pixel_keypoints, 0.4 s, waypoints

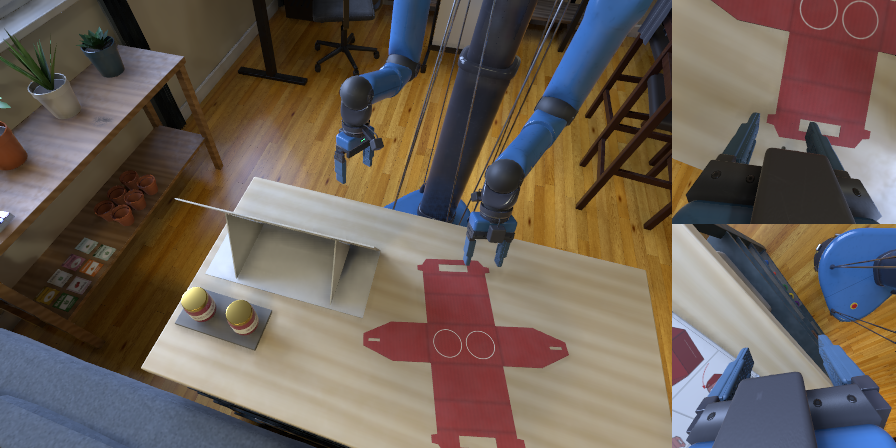R 52 -151 1008, 2 68 73, 72 -52 46, 94. L 366 88 909, -1 86 51, -100 -3 5, 67. Base. Camera 847, -2 -57 -82

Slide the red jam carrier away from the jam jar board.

R518361500 L652506517624565515659567516
